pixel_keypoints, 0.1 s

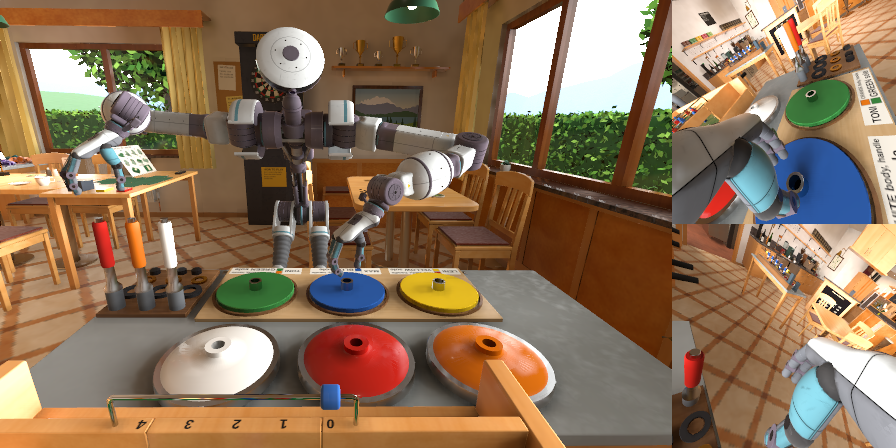R -709 -111 957, -1 96 29, -81 16 -56, 84, tips 21 6 153, 30 110 154, 6 110 154. L 34 125 960, -2 96 29, 81 -16 56, 56, tips 22 -20 153, 30 -96 155, 6 -96 154. Base. Camera 505, 1 -96 -29

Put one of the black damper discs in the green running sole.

R255382500282441497244446503t500500501i500500500m500500500 L511500497521552500499562495t500501500i500500500m500500500 B500500500
